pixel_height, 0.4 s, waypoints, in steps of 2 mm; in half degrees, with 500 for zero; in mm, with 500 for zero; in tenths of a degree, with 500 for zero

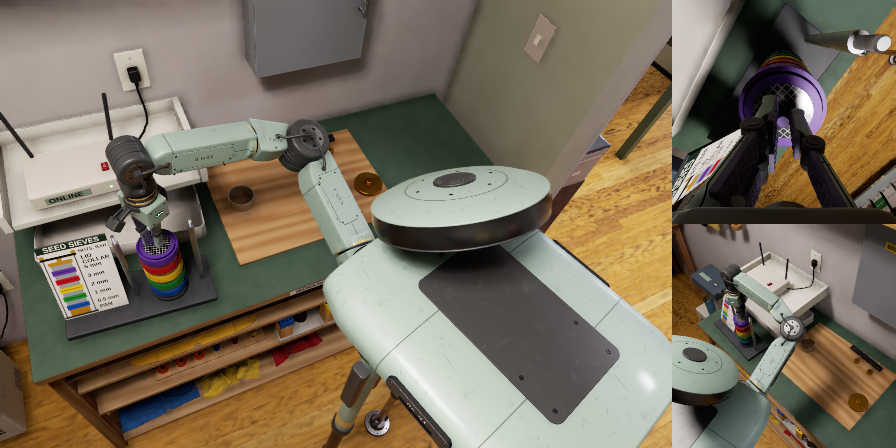R -301 938 625, 0 100 0, 83 0 -56, 10. Base. Camera 1975, 8 80 59, 99 -11 0

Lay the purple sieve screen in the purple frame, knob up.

R155239513500500500497 B500500500
